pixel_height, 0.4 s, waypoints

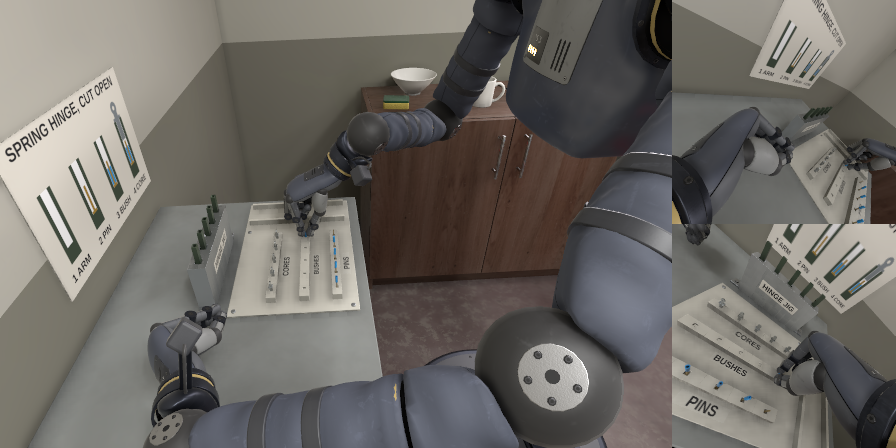R -75 472 646, -9 100 0, -99 -9 -4, 0, tips 15 38 125, 16 54 126, 6 44 74, -10 40 65, -21 39 59. L -184 432 396, 31 34 89, 94 0 -33, 0, tips 14 -39 123, 22 -48 125, 4 -49 125, -12 -51 122, -28 -53 110. Base. Camera 499, -2 58 81, 100 3 0

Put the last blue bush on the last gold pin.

R304227031500499501500t500503500i500501500m500500498r500500499l501500499 L213314067500499500500t501497500i501498500m500500499r500500500l500500500 B500500500
